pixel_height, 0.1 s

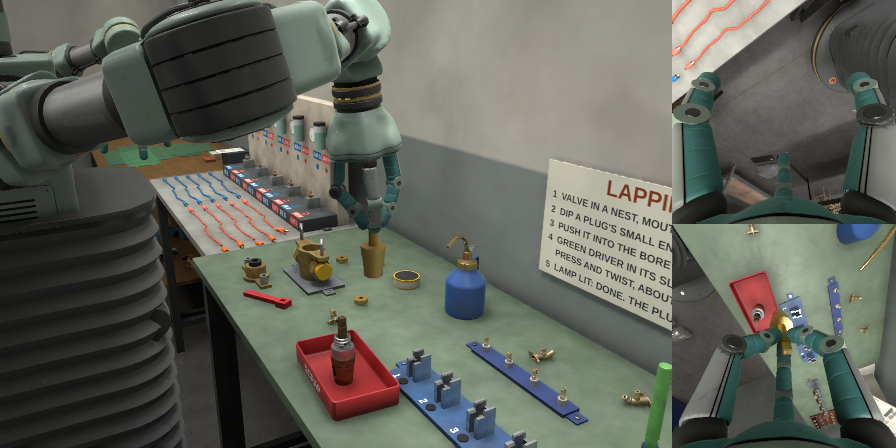R 42 238 708, 11 99 6, 90 -8 -42, 6, tips 0 -12 146, 10 6 146, -9 5 146. L -461 246 1294, 0 100 0, 43 0 -90, 142, tips 0 82 147, 71 -41 147, -71 -41 147. Base. Camera 468, -1 32 95, 100 3 0

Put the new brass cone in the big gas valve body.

R351204227501487501503t500518489i477486483m522488483 L138147222 B500500500
